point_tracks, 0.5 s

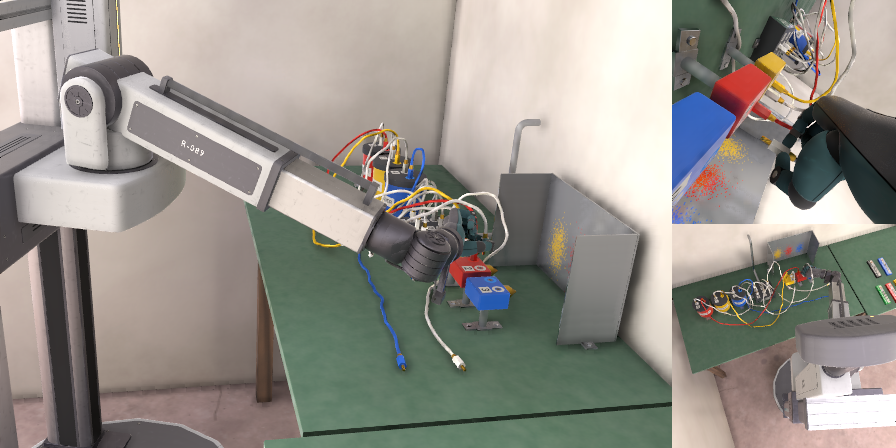R 294 29 1463, 92 1 39, -36 -37 85, 0, tips 17 37 105, 19 57 104, 7 33 70, -8 29 65, -17 31 57. Base. Camera 1518, 5 -92 -38
0: (433.4, 238.2, 1.416)
1: (490.2, 240.2, 1.455)
2: (484.7, 236.2, 1.472)
3: (0.017, 0.037, 0.105)
4: (0.019, 0.057, 0.104)
5: (0.007, 0.033, 0.070)
6: (-0.008, 0.029, 0.065)
7: (-0.017, 0.031, 0.057)
base: (0.000, 0.000, 0.000)

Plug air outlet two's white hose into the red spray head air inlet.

0: (434.2, 234.8, 1.412)
1: (491.2, 236.9, 1.451)
2: (485.6, 232.8, 1.468)
3: (0.020, 0.055, 0.090)
4: (0.022, 0.044, 0.095)
6: (-0.009, 0.030, 0.064)
7: (-0.016, 0.031, 0.059)
